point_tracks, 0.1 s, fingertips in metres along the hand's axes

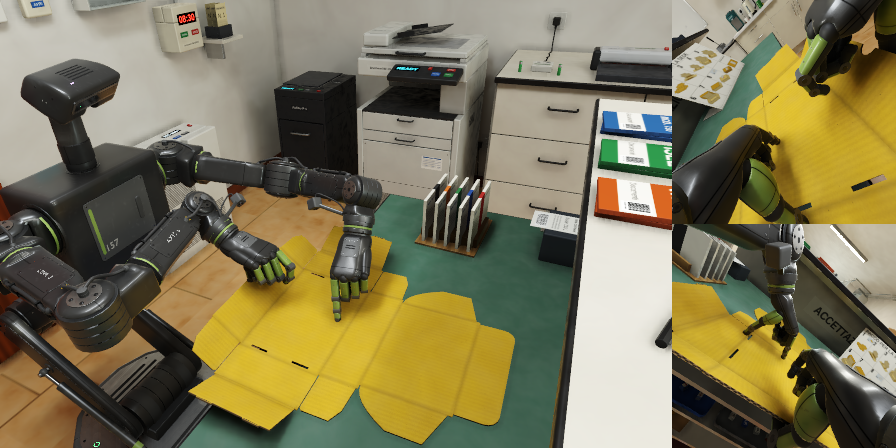R -126 128 987, 32 87 37, 84 -8 -53, 33, tips 15 13 108, 16 79 108, 6 43 74, -10 40 66, -21 39 60. L 20 154 988, 7 85 53, 31 -52 80, 74, tips 13 13 122, 14 -107 123, 6 -44 74, -10 -41 66, -21 -39 60. Base. Camera 1460, -5 -85 -52
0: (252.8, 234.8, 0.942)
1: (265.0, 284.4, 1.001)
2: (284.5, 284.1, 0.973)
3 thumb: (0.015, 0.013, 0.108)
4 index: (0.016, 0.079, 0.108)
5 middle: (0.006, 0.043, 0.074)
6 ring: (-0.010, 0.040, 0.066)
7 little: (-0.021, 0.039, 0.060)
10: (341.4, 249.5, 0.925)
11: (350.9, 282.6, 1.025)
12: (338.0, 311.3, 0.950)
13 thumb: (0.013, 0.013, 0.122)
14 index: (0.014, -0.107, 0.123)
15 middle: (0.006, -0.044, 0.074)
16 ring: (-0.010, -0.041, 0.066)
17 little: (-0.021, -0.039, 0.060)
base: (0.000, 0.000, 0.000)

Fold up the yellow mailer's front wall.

0: (270.6, 234.1, 0.918)
1: (279.5, 283.9, 0.981)
2: (299.2, 285.2, 0.955)
3 thumb: (0.016, 0.016, 0.107)
4 index: (0.015, 0.079, 0.108)
7 little: (-0.021, 0.039, 0.059)
10: (342.2, 254.7, 0.933)
11: (349.9, 289.5, 1.027)
12: (339.1, 313.4, 0.964)
13 thumb: (0.017, 0.008, 0.123)
14 index: (0.016, -0.105, 0.124)
